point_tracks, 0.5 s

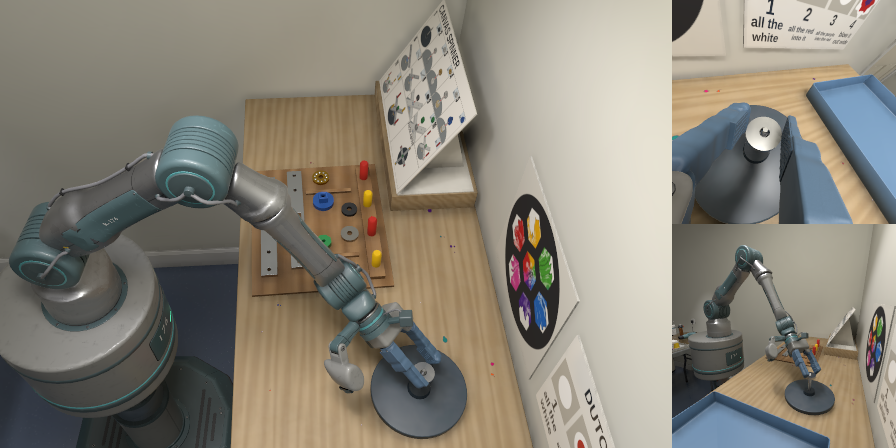R 163 299 1209, 63 76 18, -58 61 -54, 42. Base. Camera 1260, 0 -60 -80
0: (381.3, 332.5, 1.188)
1: (427.6, 366.1, 1.226)
2: (411.1, 390.0, 1.192)
base: (0.000, 0.000, 0.000)

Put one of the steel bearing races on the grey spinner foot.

0: (379.4, 345.8, 1.233)
1: (422.8, 379.6, 1.268)
2: (409.4, 399.2, 1.240)
